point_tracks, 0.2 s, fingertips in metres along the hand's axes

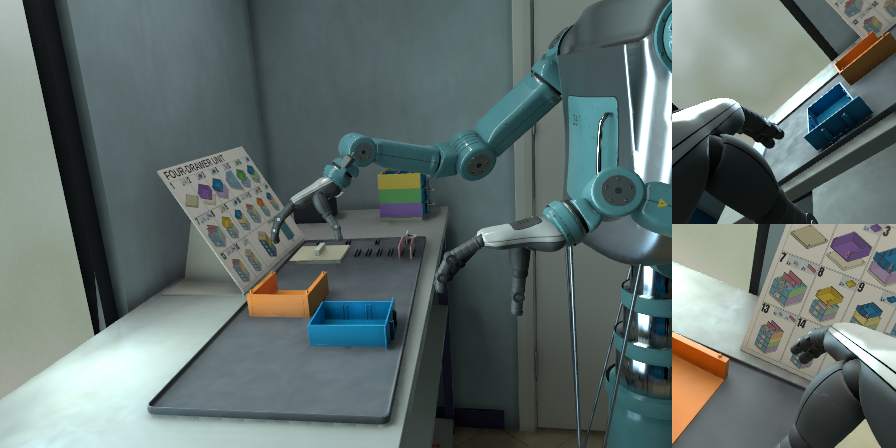R -63 32 1152, -2 98 -18, -96 3 27, 96, tips 15 -24 116, 21 118 117, 4 118 118. L 206 102 784, -33 91 23, 94 33 6, 96, tips 15 12 123, 21 -106 124, 4 -106 125. Base. Camera 1184, -9 -97 -23
0: (306.9, 183.1, 1.173)
1: (331.6, 237.8, 1.136)
2: (279.4, 238.9, 1.167)
3 thumb: (0.015, -0.024, 0.116)
4 index: (0.021, 0.118, 0.117)
5 middle: (0.004, 0.118, 0.118)
10: (512.9, 217.1, 0.756)
11: (516.1, 306.7, 0.787)
12: (441.1, 280.7, 0.780)
13 thumb: (0.015, 0.012, 0.123)
14 index: (0.021, -0.106, 0.124)
15 middle: (0.004, -0.106, 0.125)
base: (0.000, 0.000, 0.000)

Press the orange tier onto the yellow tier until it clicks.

0: (306.9, 183.1, 1.174)
1: (331.6, 237.7, 1.136)
2: (279.4, 238.9, 1.168)
base: (0.001, 0.002, 0.000)
